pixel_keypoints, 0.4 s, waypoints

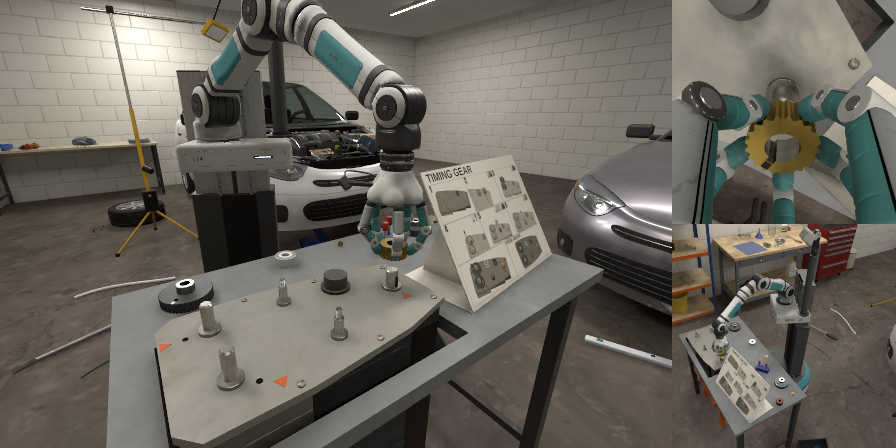R 110 42 620, 1 94 33, 96 -10 25, 46, tips 0 -30 146, 28 -8 146, 18 25 146, -20 26 146, -31 -9 146. Base. Camera 385, -2 -94 -33

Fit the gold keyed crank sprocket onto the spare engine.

R557450507542543510566538503t500534479i459512469m472466468r528463467l544512469 B500500500
